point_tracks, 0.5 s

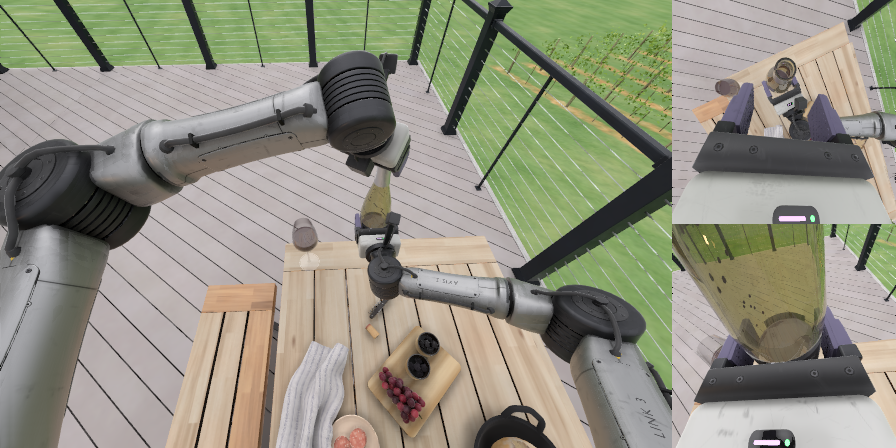R 99 -8 658, -4 -71 70, 100 -4 2, 75. L 74 -116 428, 30 5 95, 86 42 -30, 68. Base. Head 4 54. Camera 1641, 0 -58 -81
0: (380.3, 256.6, 0.574)
1: (354.6, 220.7, 0.657)
2: (390.5, 219.2, 0.659)
10: (364.3, 126.3, 0.314)
11: (401.7, 164.6, 0.415)
12: (355.2, 147.1, 0.442)
base: (0.000, 0.000, 0.000)
head: (0.062, 0.948)

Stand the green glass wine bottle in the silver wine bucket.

0: (380.5, 256.2, 0.573)
1: (356.6, 220.0, 0.656)
2: (388.8, 218.8, 0.657)
10: (373.9, 146.1, 0.388)
11: (404.1, 174.6, 0.488)
12: (364.1, 159.3, 0.515)
head: (0.060, 0.949)
